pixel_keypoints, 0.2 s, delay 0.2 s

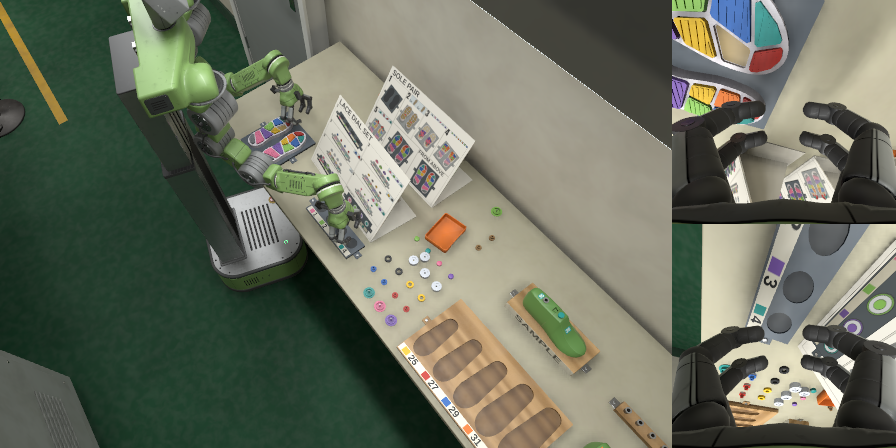R 42 28 1720, 26 54 80, 47 -79 39, 37, tips 18 -26 131, 18 26 131, -18 26 131, -18 -26 130. L -135 -410 1978, 30 59 75, 55 -75 36, 36, tips 18 26 131, 18 -26 131, -18 -26 131, -18 26 131. Base. Camera 1593, -8 -47 -88

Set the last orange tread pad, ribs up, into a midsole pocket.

R502481500506523499516499501t500500500i500499500m500500500r500500500 L481288507495312511494328508t500500500i500500500m500500501r500500500 B500500500
